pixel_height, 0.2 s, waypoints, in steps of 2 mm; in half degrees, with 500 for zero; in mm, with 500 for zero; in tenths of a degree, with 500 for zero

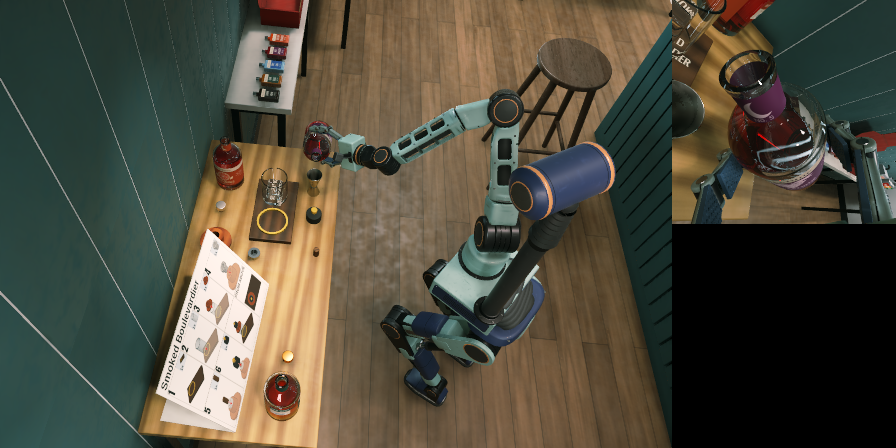R 43 1356 1181, -69 44 57, -20 -88 43, 87. Base. Camera 2330, 6 84 54, 100 -7 0

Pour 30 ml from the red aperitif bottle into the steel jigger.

R315144478506499499490 B500500500
